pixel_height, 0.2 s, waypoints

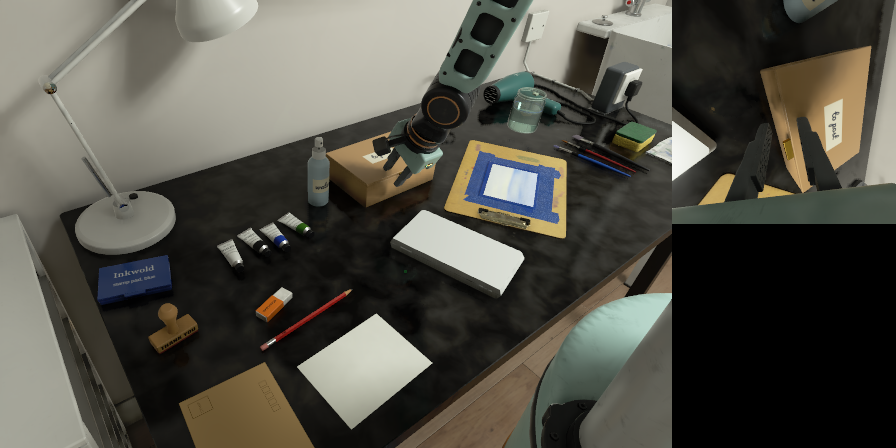R 126 489 758, -26 89 37, -52 -46 72, 28. Camera 544, 2 63 78, 100 -4 0

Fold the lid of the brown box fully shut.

R399159107500500500540
